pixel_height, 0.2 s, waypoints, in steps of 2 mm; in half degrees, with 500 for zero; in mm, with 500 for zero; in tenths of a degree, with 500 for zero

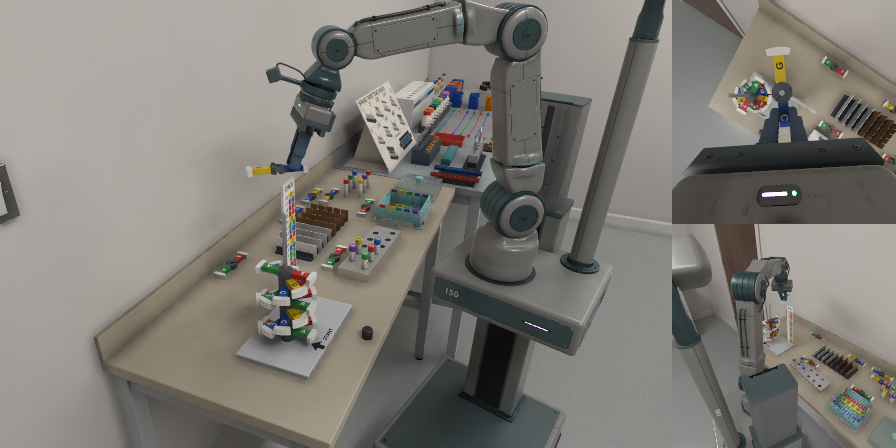R -76 331 909, -33 94 -8, -25 0 97, 14. Base. Camera 1491, 1 46 89, 100 -2 0

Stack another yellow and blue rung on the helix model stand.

R299187571501495501486 B500500500
